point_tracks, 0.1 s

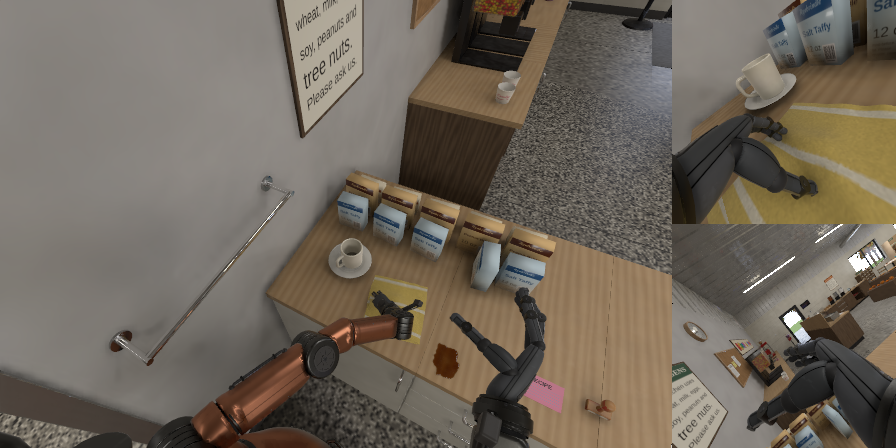R 212 115 463, -29 -77 56, 95 -32 5, 81, tips 13 -10 103, 18 89 104, 3 90 105, -11 90 102. L 183 283 1209, 29 33 90, 67 60 -44, 71, tips 14 3 104, 20 -81 105, 5 -81 106, -8 -34 56. Camera 1147, -6 -62 -78
0: (546.6, 400.4, 0.396)
1: (456.0, 319.1, 0.461)
2: (523.8, 294.5, 0.466)
3: (0.013, -0.010, 0.103)
4: (0.018, 0.089, 0.104)
5: (0.003, 0.090, 0.105)
6: (-0.011, 0.090, 0.102)
10: (380.4, 297.9, 1.101)
11: (395.8, 311.2, 1.189)
12: (377.0, 293.4, 1.228)
13: (0.014, 0.003, 0.104)
14: (0.020, -0.081, 0.105)
15: (0.005, -0.081, 0.106)
16: (-0.008, -0.034, 0.056)

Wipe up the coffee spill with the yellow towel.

0: (546.8, 399.0, 0.397)
1: (456.4, 318.3, 0.462)
2: (524.0, 293.7, 0.467)
10: (380.6, 298.7, 1.104)
11: (395.7, 311.9, 1.192)
12: (377.1, 294.2, 1.231)
13: (0.013, 0.002, 0.105)
14: (0.020, -0.082, 0.105)
16: (-0.008, -0.034, 0.055)
